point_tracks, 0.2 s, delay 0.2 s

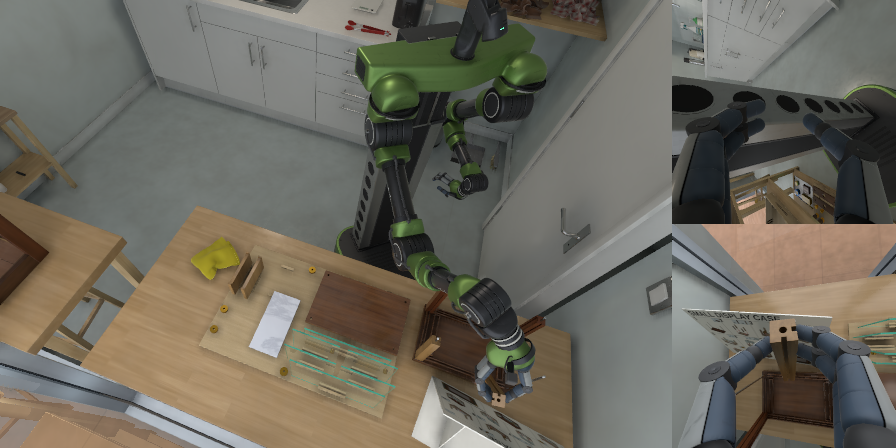R 356 373 770, -4 92 39, -95 -15 26, 20, tips 0 -18 144, 12 19 146, -12 19 146. L 477 -190 1631, -51 -34 79, 40 72 57, 41, tips 0 30 146, 12 -29 146, -12 -29 147. Base. Camera 2038, 6 -55 -83
0: (509.7, 350.2, 0.723)
1: (506.7, 395.5, 0.764)
2: (487.3, 390.4, 0.775)
3: (0.000, -0.018, 0.144)
4: (0.012, 0.019, 0.146)
5: (-0.012, 0.019, 0.146)
10: (457.9, 189.0, 1.537)
11: (439.1, 187.3, 1.649)
12: (436.0, 177.0, 1.614)
13: (0.000, 0.030, 0.146)
14: (0.012, -0.029, 0.146)
15: (-0.012, -0.029, 0.147)
base: (0.000, 0.000, 0.000)

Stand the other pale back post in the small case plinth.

0: (566.4, 319.9, 0.739)
1: (568.8, 373.0, 0.755)
2: (557.4, 373.5, 0.754)
3: (0.000, 0.004, 0.134)
4: (0.012, -0.003, 0.137)
5: (-0.012, -0.005, 0.135)
10: (458.0, 189.0, 1.537)
11: (439.2, 187.3, 1.649)
12: (436.1, 177.0, 1.614)
15: (-0.012, -0.028, 0.146)
